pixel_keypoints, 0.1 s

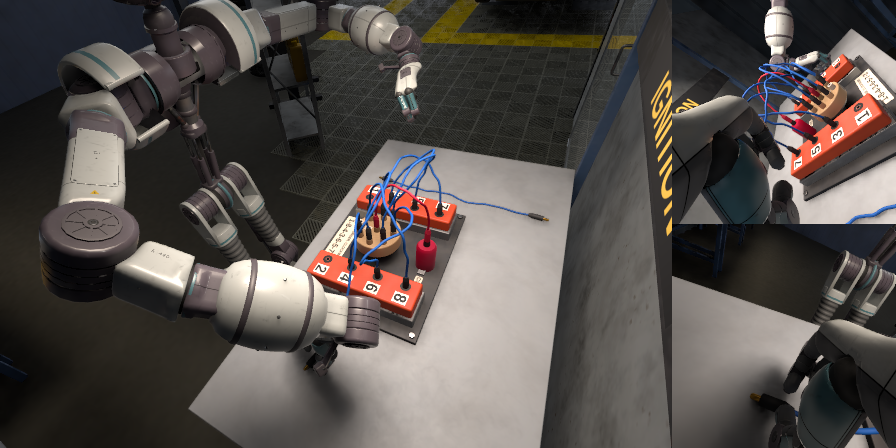R -50 313 816, 3 77 63, -72 -42 55, 6, tips 24 39 133, 26 78 135, 9 54 92. L 253 -334 1088, 37 86 35, 33 -47 82, 6, tips 24 -39 133, 26 -77 135, 9 -54 93. Base. Camera 807, -14 -70 -70

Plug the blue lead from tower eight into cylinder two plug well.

R478650521484703511475689516t500500500i500500500m500500500 L566288500578343496577345503t500500500i500500500m500500500 B500500500
